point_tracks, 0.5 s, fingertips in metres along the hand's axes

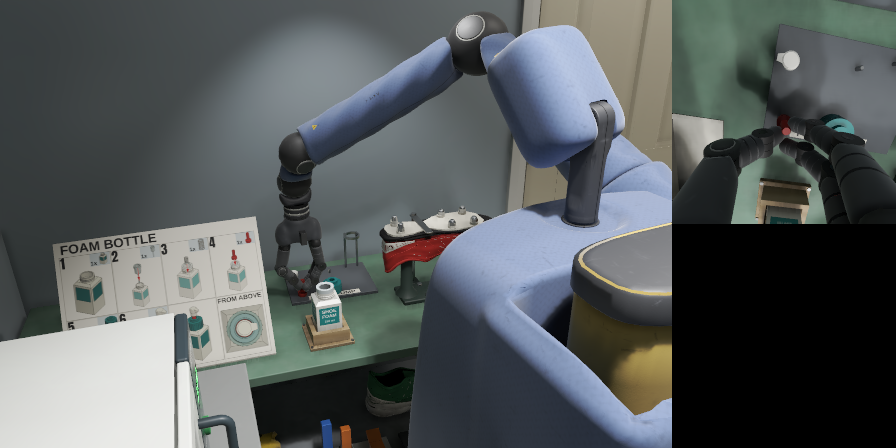R -83 142 1467, 5 91 41, 94 -18 29, 0, tips 0 -11 176, 15 14 179, -15 5 176. Base. Camera 780, -5 -91 -41
0: (297.8, 236.6, 1.418)
1: (297.5, 281.3, 1.464)
2: (305.3, 279.6, 1.470)
3 thumb: (0.000, -0.011, 0.176)
4 index: (0.015, 0.014, 0.179)
5 middle: (-0.015, 0.005, 0.176)
base: (0.000, 0.000, 0.000)

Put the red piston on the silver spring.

0: (297.0, 226.5, 1.405)
1: (296.7, 272.0, 1.451)
2: (304.5, 270.4, 1.457)
3 thumb: (0.000, -0.004, 0.173)
4 index: (0.015, 0.003, 0.175)
5 middle: (-0.015, 0.004, 0.175)
